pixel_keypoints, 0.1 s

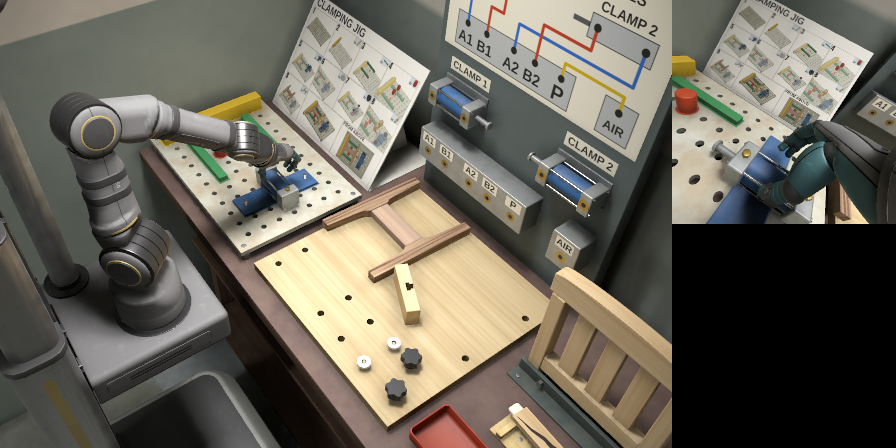R -134 -120 1482, -19 48 86, 83 -39 41, 49, tips 13 8 105, 18 69 106, 4 70 105. Base. Camera 1078, 0 -70 -71

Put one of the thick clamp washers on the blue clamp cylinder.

R452374474431433474460414477t500500500i500500500m499500500 B500500500
